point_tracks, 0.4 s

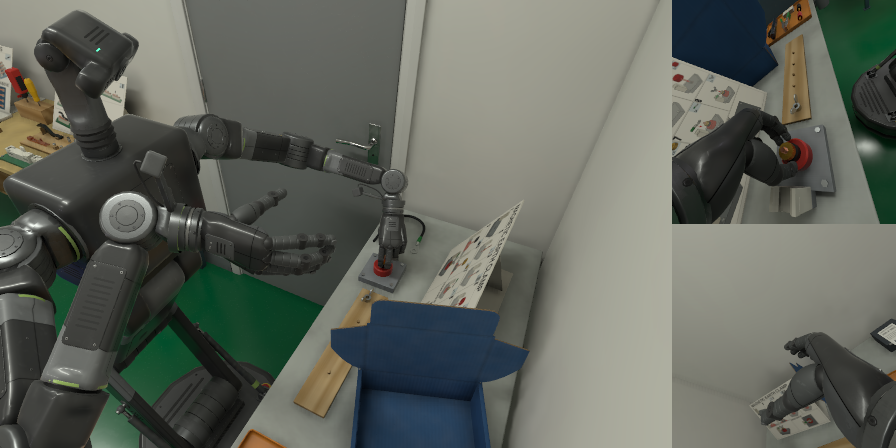R -48 -9 614, 77 -31 56, 61 61 -50, 96, tips 15 -12 123, 21 106 124, 4 106 125, -13 107 122, -28 104 102. L 138 98 1246, -1 75 66, 7 -66 75, 33, tips 15 -22 124, 24 -70 125, 6 -70 125, -10 -41 60, -22 -40 54. Base. Camera 962, 0 -75 -66
0: (224.5, 245.6, 0.547)
1: (279.1, 193.4, 0.643)
2: (326.0, 243.0, 0.585)
3: (0.015, -0.012, 0.123)
4: (0.021, 0.106, 0.124)
5: (0.004, 0.106, 0.125)
6: (-0.013, 0.107, 0.122)
7: (-0.028, 0.104, 0.102)
10: (386.5, 225.9, 1.166)
11: (382.7, 250.3, 1.266)
12: (382.9, 263.5, 1.227)
13: (0.015, -0.022, 0.124)
14: (0.024, -0.070, 0.125)
15: (0.006, -0.070, 0.125)
16: (-0.010, -0.041, 0.060)
17: (-0.022, -0.040, 0.054)
base: (0.000, 0.000, 0.000)

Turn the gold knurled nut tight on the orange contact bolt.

0: (224.2, 245.9, 0.547)
1: (278.9, 193.6, 0.643)
2: (325.7, 243.3, 0.585)
10: (386.1, 225.6, 1.165)
11: (375.8, 252.2, 1.258)
12: (389.5, 261.7, 1.230)
13: (0.015, -0.023, 0.124)
15: (0.007, -0.070, 0.125)
16: (-0.010, -0.041, 0.063)
17: (-0.021, -0.039, 0.059)
